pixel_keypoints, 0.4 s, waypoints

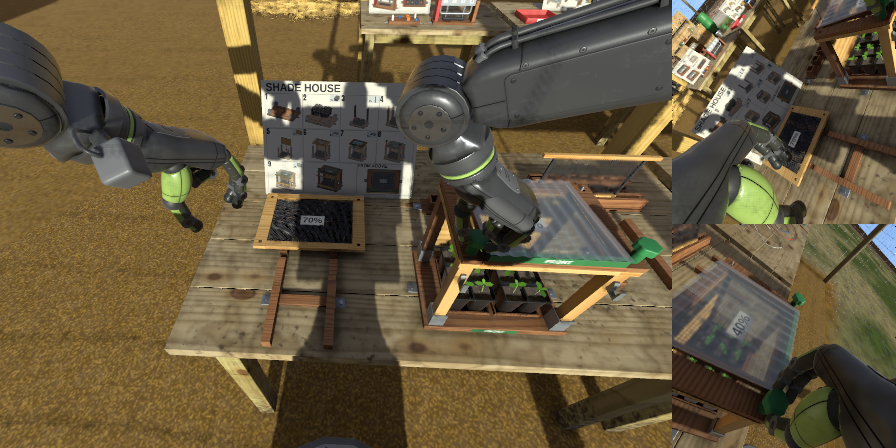R 201 21 432, 0 68 73, 98 13 -13, 19, tips 17 29 124, 24 66 126, 5 61 123, -10 43 56, -22 42 51. L -161 -19 408, -3 66 75, -62 58 -53, 44, tips 16 -17 124, 24 -76 125, 6 -76 125, -10 -40 66, -21 -39 60. Base. Head 2 48. Camera 608, 0 -67 -74

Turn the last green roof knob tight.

R677415499626517499658522498t500498500i500503500m500503500r500499500l500500500 Lt500500500i500500500m500500500r500500500l500500500 B500500500
